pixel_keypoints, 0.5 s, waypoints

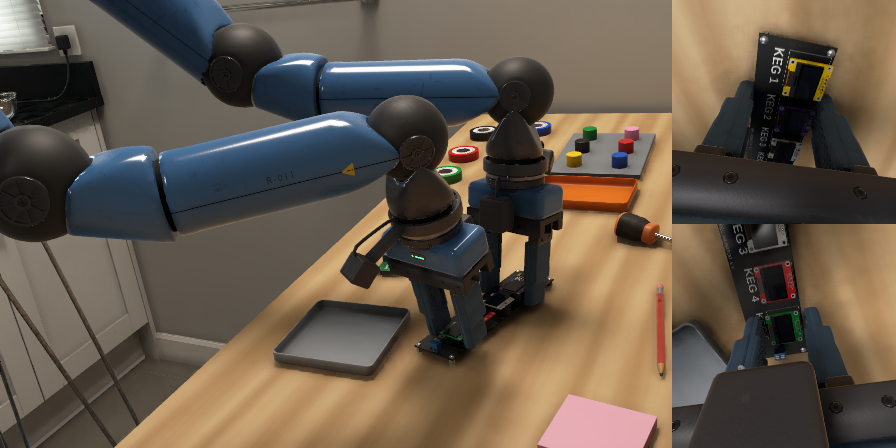R 125 106 767, 28 82 50, 70 18 -69, 35. L 204 72 851, 4 96 29, 70 18 -69, 49. Camera 433, -14 -91 -38

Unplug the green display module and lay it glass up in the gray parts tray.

R593510500 L670462509690619513646600504
